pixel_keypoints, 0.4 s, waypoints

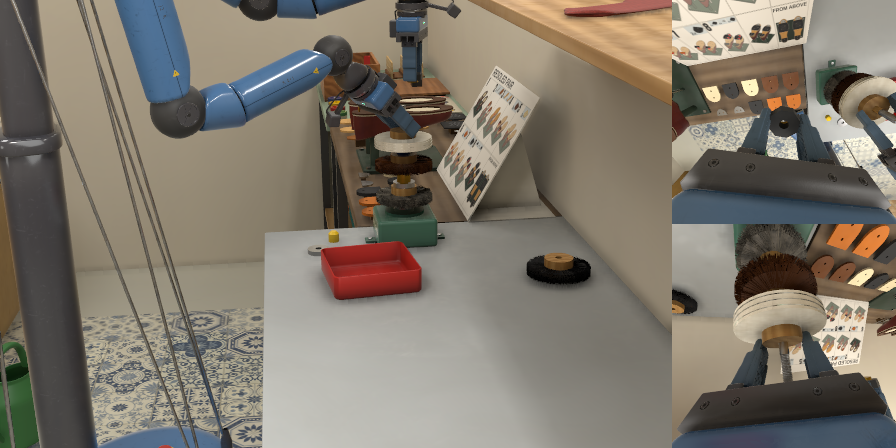R 136 -195 1978, 64 54 55, -50 -26 83, 48. L 164 -322 2122, 3 95 32, -28 31 -91, 38. Base. Camera 682, -4 -95 -32

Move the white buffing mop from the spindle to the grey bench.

R529222481575283484558278480 L574190500572277502577271498 B500500500
